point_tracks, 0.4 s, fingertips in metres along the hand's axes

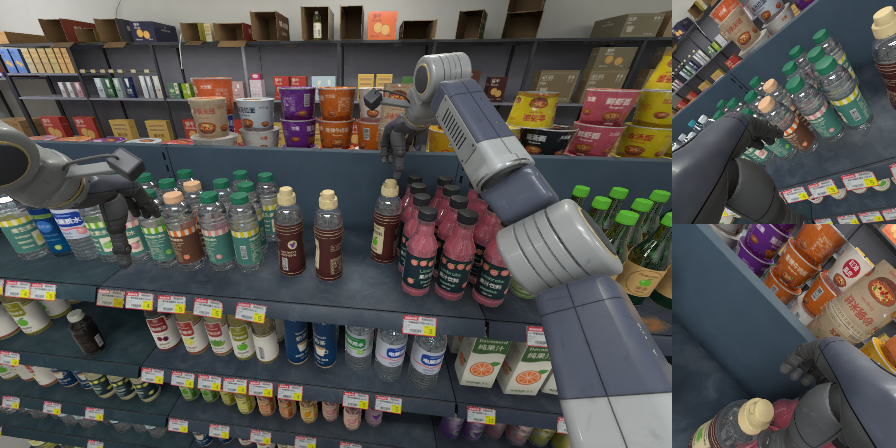R 131 -137 656, -2 79 61, -15 -61 78, 66, tips 15 6 125, 21 87 126, 4 87 126, -12 88 122, -27 90 109. L -324 16 459, -3 76 65, 15 65 -75, 96, tips 15 12 123, 21 -106 124, 4 -106 125, -13 -107 122, -28 -104 102. Camera 458, 0 -88 -48
0: (398.8, 112.1, 0.583)
1: (396.3, 173.4, 0.622)
2: (385.2, 157.2, 0.690)
3 thumb: (0.015, 0.006, 0.125)
4 index: (0.021, 0.087, 0.126)
5 middle: (0.004, 0.087, 0.126)
6 ring: (-0.012, 0.088, 0.122)
7 little: (-0.027, 0.090, 0.109)
10: (100.9, 168.2, 0.381)
11: (123.7, 258.9, 0.416)
12: (150.9, 211.2, 0.502)
13 thumb: (0.015, 0.012, 0.123)
14 index: (0.021, -0.106, 0.124)
15 middle: (0.004, -0.106, 0.125)
16 ring: (-0.013, -0.107, 0.122)
17 little: (-0.028, -0.104, 0.102)

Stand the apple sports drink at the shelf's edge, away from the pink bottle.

0: (398.4, 117.4, 0.586)
1: (395.5, 177.4, 0.628)
2: (385.1, 161.9, 0.691)
3 thumb: (0.015, 0.011, 0.125)
4 index: (0.021, 0.083, 0.126)
5 middle: (0.004, 0.082, 0.126)
6 ring: (-0.012, 0.083, 0.122)
7 little: (-0.027, 0.086, 0.109)
10: (100.9, 168.0, 0.381)
11: (123.7, 258.9, 0.415)
12: (150.9, 211.1, 0.502)
